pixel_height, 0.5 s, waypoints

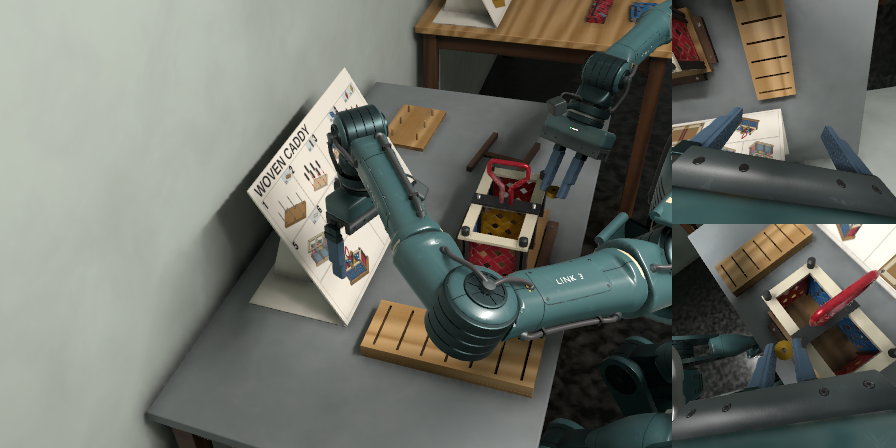R 322 801 1036, -40 84 -38, -69 0 72, 23. L -9 739 837, 0 100 0, -70 0 -72, 110. Base. Camera 954, -5 63 77, 100 8 0

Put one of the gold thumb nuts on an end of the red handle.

R546192141500500500477 L366247214 B500500500
